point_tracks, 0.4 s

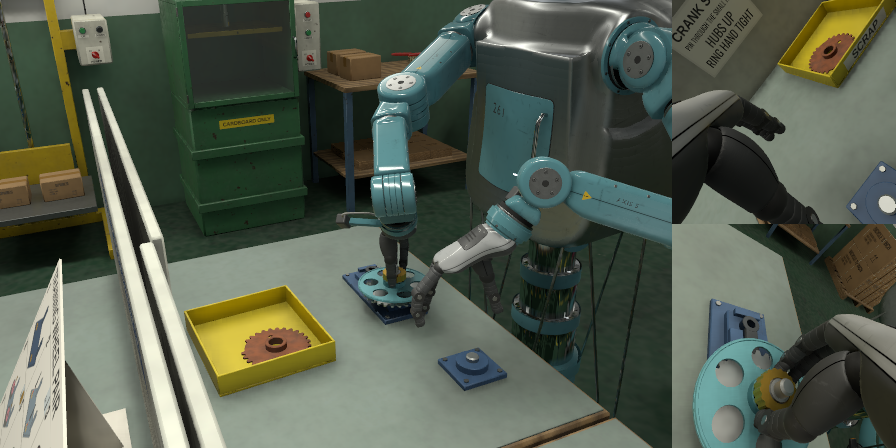R 109 91 1172, 3 92 39, 24 -39 89, 38, tips 15 20 124, 21 73 126, 4 73 125. L 178 126 918, 3 92 39, 99 -8 11, 96, tips 15 12 123, 21 -103 125, 4 -106 126. Base. Camera 624, -3 -92 -39
0: (393.7, 212.5, 1.125)
1: (391.0, 279.3, 1.146)
2: (395.9, 265.1, 1.198)
3: (0.015, 0.020, 0.124)
4: (0.021, 0.073, 0.126)
5: (0.004, 0.073, 0.125)
10: (460.5, 233.9, 0.871)
11: (495.0, 305.1, 0.924)
12: (418.1, 312.9, 0.911)
13: (0.015, 0.012, 0.123)
14: (0.021, -0.103, 0.125)
15: (0.004, -0.106, 0.126)
base: (0.000, 0.000, 0.000)

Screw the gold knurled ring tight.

0: (393.8, 212.6, 1.125)
1: (385.6, 275.7, 1.160)
2: (401.1, 268.6, 1.184)
3: (0.017, 0.040, 0.120)
4: (0.021, 0.059, 0.122)
5: (0.004, 0.065, 0.124)
10: (460.3, 233.9, 0.871)
11: (494.8, 305.2, 0.924)
12: (417.9, 312.9, 0.911)
14: (0.021, -0.106, 0.124)
